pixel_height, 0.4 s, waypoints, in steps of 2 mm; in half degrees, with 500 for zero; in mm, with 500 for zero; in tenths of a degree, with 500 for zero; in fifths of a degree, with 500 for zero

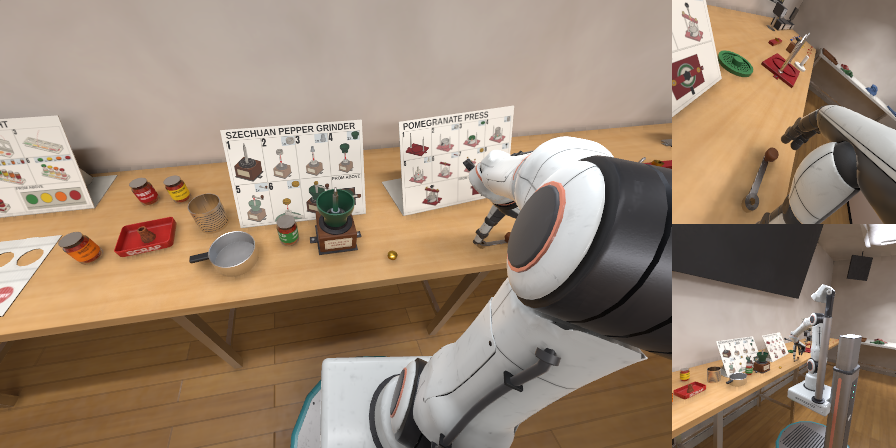R 484 561 463, 10 100 1, 98 -10 15, 126, tips 21 -7 177, 34 140 178, 9 140 178, -14 57 94, -31 56 84. Base. Head -1 48. Camera 1426, 0 74 67, 100 0 0

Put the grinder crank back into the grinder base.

R498235420500498498500t500500500m500500500r500500500l500500500 B500500500
